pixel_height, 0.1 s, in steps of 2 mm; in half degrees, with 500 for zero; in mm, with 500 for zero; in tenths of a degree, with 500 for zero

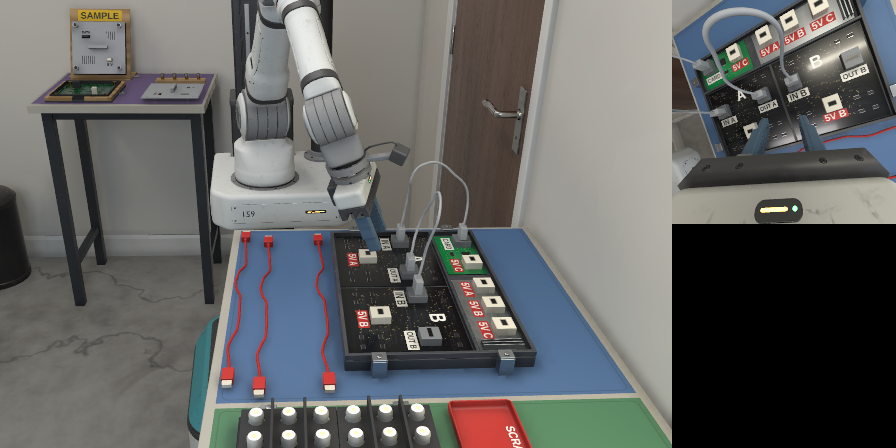R 77 505 995, 35 93 12, -20 20 -96, 43. Base. Camera 1460, 1 44 90, 100 -2 0

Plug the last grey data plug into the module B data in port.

R359226478519520511500 B500500500
